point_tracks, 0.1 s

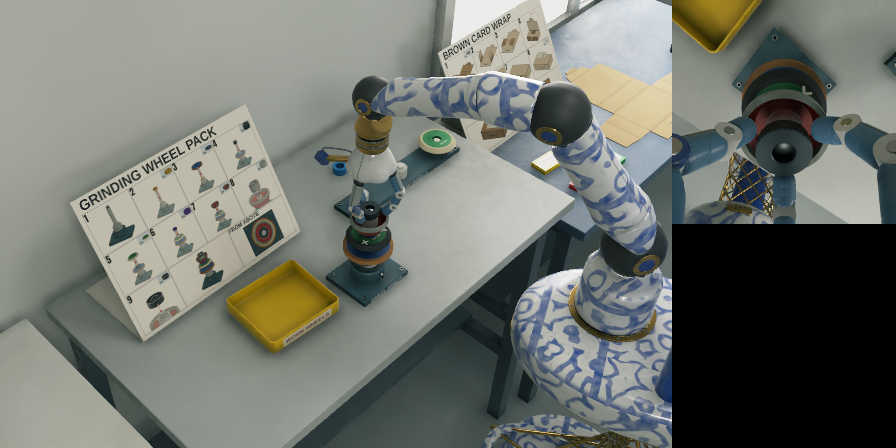R 64 -32 1641, 0 73 68, 57 -56 60, 45, tips 0 -31 147, 27 15 146, -26 16 147. Base. Camera 2140, 0 -73 -68
0: (370.4, 157.0, 1.560)
1: (359.0, 216.0, 1.622)
2: (377.7, 197.1, 1.661)
3: (0.000, -0.031, 0.147)
4: (0.027, 0.015, 0.146)
5: (-0.026, 0.016, 0.147)
base: (0.000, 0.000, 0.000)

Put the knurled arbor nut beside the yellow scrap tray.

0: (370.2, 157.3, 1.559)
1: (353.9, 211.8, 1.631)
2: (382.5, 201.7, 1.652)
3: (0.000, -0.028, 0.147)
4: (0.025, 0.014, 0.146)
5: (-0.023, 0.014, 0.147)
